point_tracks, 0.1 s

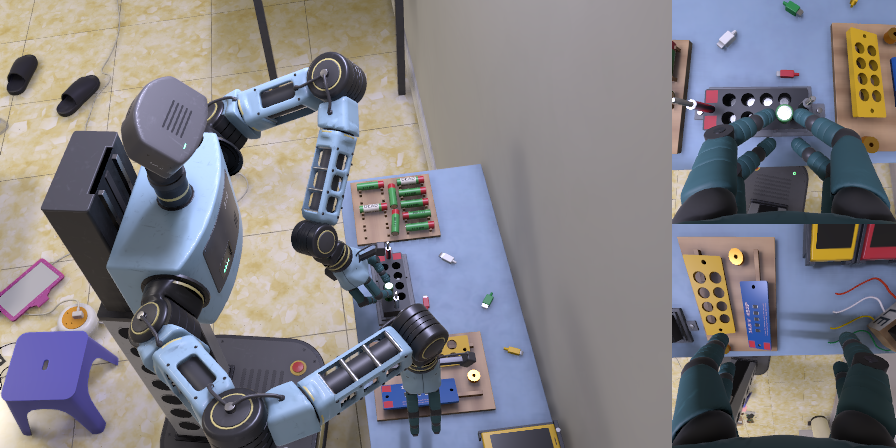R 148 297 1338, 9 60 80, 8 79 -60, 112, tips 19 -66 131, 19 66 131, -19 66 131, -19 -66 131. L 89 134 1574, 59 48 65, 6 78 -63, 17, tips 19 17 131, 19 -16 131, -19 -17 131, -19 16 131. Base. Camera 1411, -9 -60 -80
0: (418.9, 360.9, 1.242)
1: (413.8, 357.9, 1.378)
2: (424.5, 427.3, 1.298)
3: (0.019, -0.066, 0.131)
4: (0.019, 0.066, 0.131)
5: (-0.019, 0.066, 0.131)
6: (-0.019, -0.066, 0.131)
10: (344.2, 261.9, 1.496)
11: (378.5, 295.2, 1.563)
12: (376.8, 280.3, 1.586)
13: (0.019, 0.017, 0.131)
14: (0.019, -0.016, 0.131)
15: (-0.019, -0.017, 0.131)
16: (-0.019, 0.016, 0.131)
base: (0.000, 0.000, 0.000)

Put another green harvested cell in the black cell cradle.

0: (418.8, 360.9, 1.242)
1: (413.8, 358.0, 1.378)
2: (424.5, 427.3, 1.298)
10: (346.8, 251.4, 1.453)
11: (382.3, 281.5, 1.526)
12: (375.3, 268.6, 1.551)
